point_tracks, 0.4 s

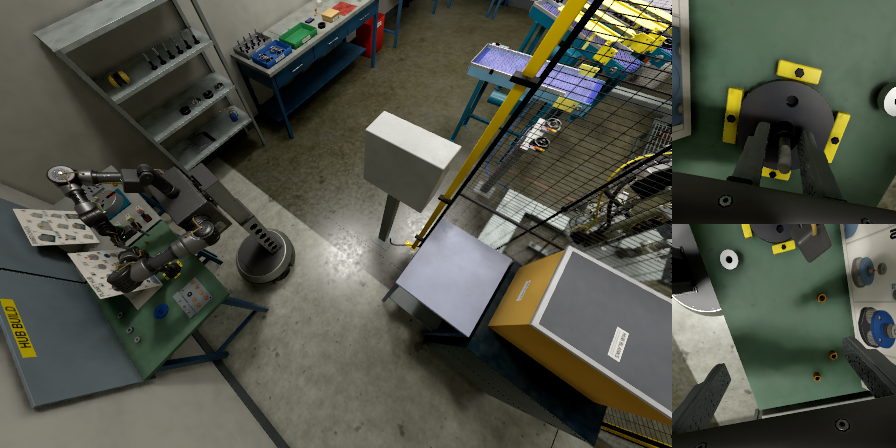R -1207 106 1382, 9 42 90, -64 71 -27, 110. L -1077 293 1465, 8 43 90, 64 -71 28, 29. Base. Camera 2245, -9 -43 -90
0: (119.0, 232.9, 1.274)
1: (146.9, 232.7, 1.400)
2: (128.1, 248.3, 1.364)
10: (153.9, 263.4, 1.356)
11: (172.0, 265.4, 1.471)
12: (165.6, 271.2, 1.458)
base: (0.000, 0.000, 0.000)

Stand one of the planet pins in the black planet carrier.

10: (147.8, 262.1, 1.308)
11: (166.9, 264.4, 1.423)
12: (160.3, 270.4, 1.409)
